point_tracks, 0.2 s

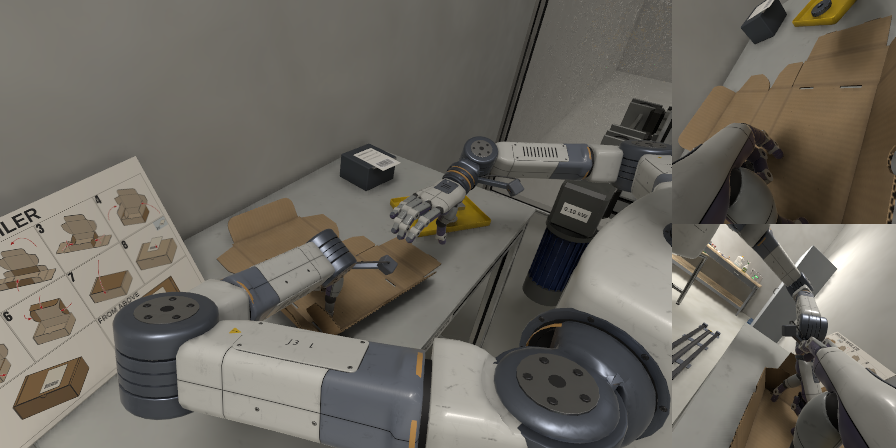R 169 42 906, -38 90 19, -57 -7 -82, 96, tips 15 -37 106, 21 130 106, 4 130 108, -12 131 104, -31 125 83. L -15 152 931, -7 81 58, 3 58 -81, 48, tips 14 -4 123, 15 -90 124, 6 -44 74, -10 -40 66, -22 -39 59. Base. Camera 675, 7 -82 -57
0: (448.5, 187.5, 0.883)
1: (433.8, 245.3, 0.953)
2: (409.0, 243.5, 0.858)
3: (0.015, -0.037, 0.106)
4: (0.021, 0.130, 0.106)
5: (0.004, 0.130, 0.108)
6: (-0.012, 0.131, 0.104)
7: (-0.031, 0.125, 0.083)
10: (331.3, 252.4, 0.861)
11: (327.9, 311.9, 0.903)
12: (327.3, 287.4, 0.958)
13: (0.014, -0.004, 0.123)
14: (0.015, -0.090, 0.124)
15: (0.006, -0.044, 0.074)
16: (-0.010, -0.040, 0.066)
17: (-0.022, -0.039, 0.059)
base: (0.000, 0.000, 0.000)

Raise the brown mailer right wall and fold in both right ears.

0: (446.8, 187.3, 0.886)
1: (432.5, 245.0, 0.956)
2: (407.5, 243.2, 0.861)
3: (0.015, -0.030, 0.112)
4: (0.018, 0.122, 0.114)
5: (0.004, 0.110, 0.115)
6: (-0.013, 0.118, 0.110)
7: (-0.031, 0.122, 0.087)
10: (329.7, 260.3, 0.872)
11: (326.4, 316.1, 0.919)
12: (326.0, 297.0, 0.963)
13: (0.011, -0.009, 0.123)
14: (0.016, -0.090, 0.124)
15: (0.006, -0.043, 0.074)
17: (-0.021, -0.039, 0.060)
